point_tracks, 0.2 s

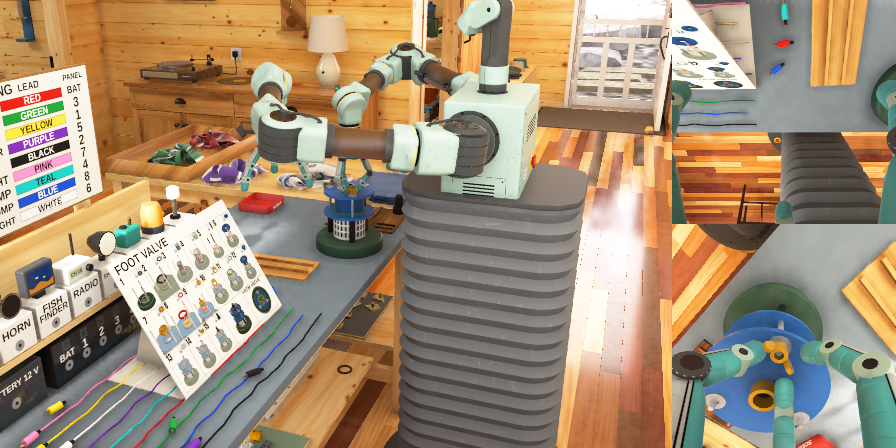R 39 -105 1970, 1 93 36, -100 -2 9, 34, tips 0 -26 146, 21 12 145, -21 12 146. L -146 -108 1709, 1 93 36, -13 -35 93, 142, tips 0 88 144, 76 -44 143, -76 -44 143. Base. Camera 1601, -1 -93 -36
0: (348.5, 144.4, 1.927)
1: (358.4, 186.0, 1.967)
2: (339.4, 185.7, 1.973)
3: (0.000, -0.026, 0.146)
4: (0.021, 0.012, 0.145)
5: (-0.021, 0.012, 0.146)
10: (272.8, 130.8, 1.665)
11: (273.6, 169.6, 1.784)
12: (276.8, 189.3, 1.633)
13: (0.000, 0.088, 0.144)
14: (0.076, -0.044, 0.143)
15: (-0.076, -0.044, 0.143)
base: (0.000, 0.000, 0.000)

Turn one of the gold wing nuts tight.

0: (349.4, 143.9, 1.929)
1: (357.2, 186.7, 1.959)
2: (342.3, 183.9, 1.985)
3: (0.000, -0.023, 0.145)
4: (0.018, 0.010, 0.144)
5: (-0.017, 0.010, 0.145)
